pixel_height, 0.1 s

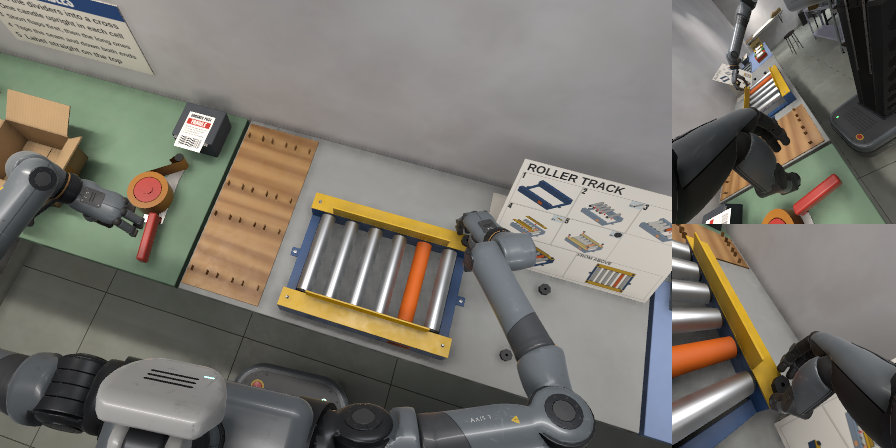R 317 1133 400, 1 100 -1, -23 1 97, 32, tips 16 22 124, 26 71 125, 6 70 124, -13 42 60. L -487 1012 390, 0 100 1, -98 0 21, 43, tips 17 -17 124, 26 -76 125, 6 -76 125, -13 -40 66. Base. Camera 1221, -1 93 36, 100 1 0

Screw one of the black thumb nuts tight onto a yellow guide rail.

R459233089500499501501t500501500i500500500r500499505 L120225210500500500499t500500500i500500500r500500500 B500500500
